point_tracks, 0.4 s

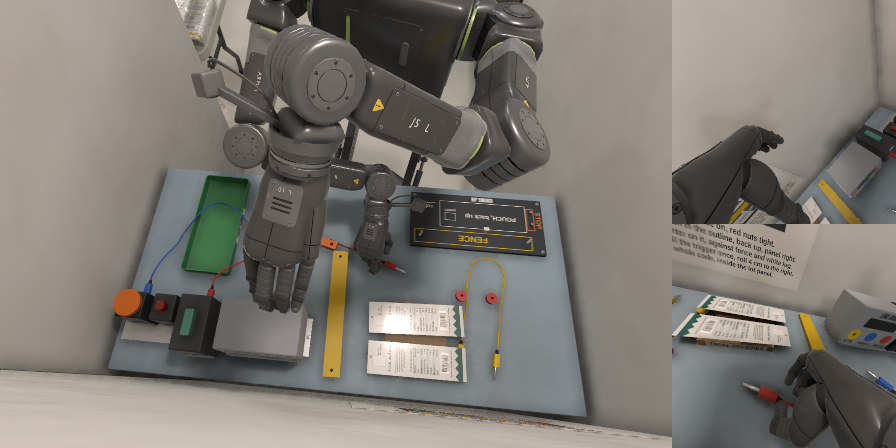R 123 93 988, 31 52 80, -47 81 -35, 13, tips 17 27 106, 17 67 108, 6 43 74, -10 40 66, -21 39 60. L -66 35 470, 1 40 92, 34 -87 37, 96, tips 15 12 123, 21 -106 124, 4 -106 125, -13 -107 122, -28 -104 102. Base. Camera 971, -1 -39 -92
0: (371.9, 236.4, 0.892)
1: (385.3, 253.8, 0.993)
2: (380.0, 264.6, 0.982)
3: (0.017, 0.027, 0.106)
4: (0.017, 0.067, 0.108)
5: (0.006, 0.043, 0.074)
6: (-0.010, 0.040, 0.066)
7: (-0.021, 0.039, 0.060)
10: (263.3, 209.9, 0.360)
11: (298.8, 211.3, 0.491)
12: (262.0, 296.2, 0.448)
13: (0.015, 0.012, 0.123)
14: (0.021, -0.106, 0.124)
15: (0.004, -0.106, 0.125)
16: (-0.013, -0.107, 0.122)
17: (-0.028, -0.104, 0.102)
base: (0.000, 0.000, 0.000)

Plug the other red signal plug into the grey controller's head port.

0: (373.2, 238.2, 0.897)
1: (386.5, 255.3, 0.998)
2: (381.2, 266.1, 0.987)
3: (0.016, 0.027, 0.106)
10: (263.3, 209.6, 0.360)
11: (298.9, 211.1, 0.491)
12: (262.1, 296.0, 0.448)
